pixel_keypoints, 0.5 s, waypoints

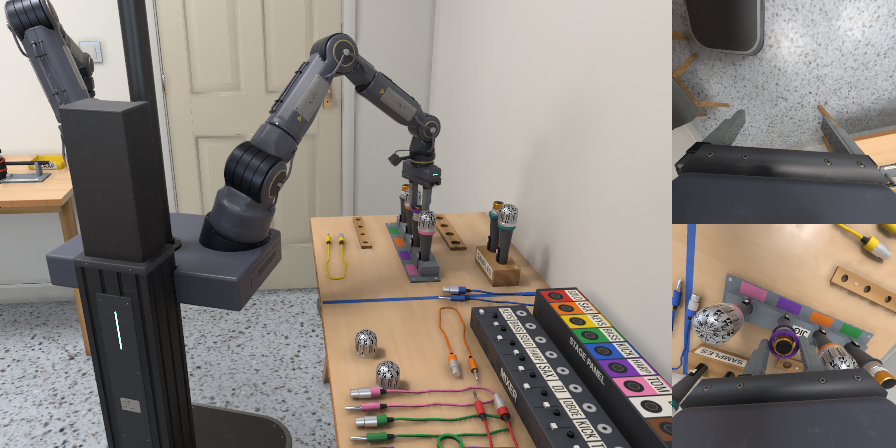R 229 -48 1629, 0 92 38, -52 -32 79, 42. L -717 -234 1725, 0 92 38, -97 -10 23, 110. Base. Camera 734, 0 -92 -38

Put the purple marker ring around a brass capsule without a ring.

R583424506587489509576481504 L248318500 B500500500
